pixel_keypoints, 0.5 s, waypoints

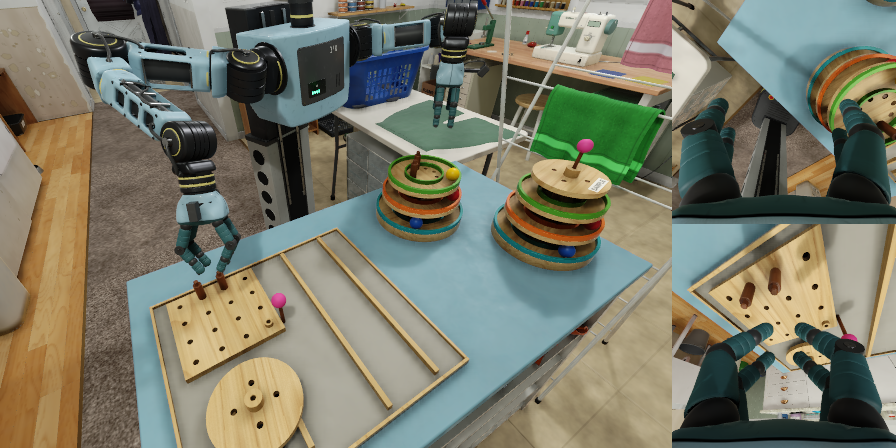R -231 71 598, 8 96 26, 99 -10 6, 21, tips 19 -18 131, 19 19 131, -19 18 131, -19 -19 131. L 297 -307 886, 3 77 63, -23 62 -75, 112, tips 19 66 131, 19 -66 131, -19 -66 131, -19 66 131. Base. Camera 555, -3 -77 -63

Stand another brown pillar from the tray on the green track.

R344498533342587534366586528t500500500i500500500m500500500r500500500 L613264500
